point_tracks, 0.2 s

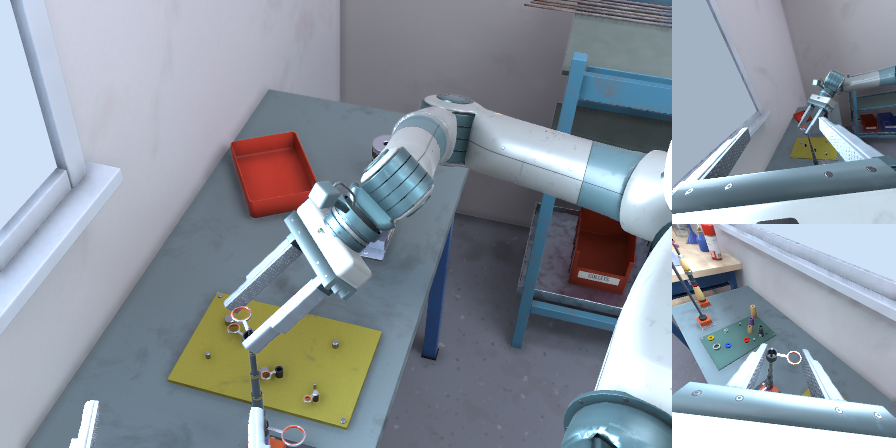R -113 123 1068, -72 67 17, -41 -61 67, 62. L -139 172 729, -10 -53 84, 98 8 17, 128. Base. Camera 1097, 0 -74 -67
0: (313.8, 257.9, 1.048)
1: (256.3, 344.2, 1.040)
2: (234.3, 299.0, 1.096)
10: (164.0, 541.0, 0.628)
11: (259.7, 425.9, 0.741)
12: (84.8, 419.3, 0.717)
base: (0.000, 0.000, 0.000)

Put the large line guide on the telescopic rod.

0: (314.9, 288.7, 1.085)
1: (258.1, 369.4, 1.080)
2: (239.2, 329.9, 1.129)
10: (164.0, 541.2, 0.628)
11: (259.7, 426.1, 0.741)
12: (84.8, 419.4, 0.717)
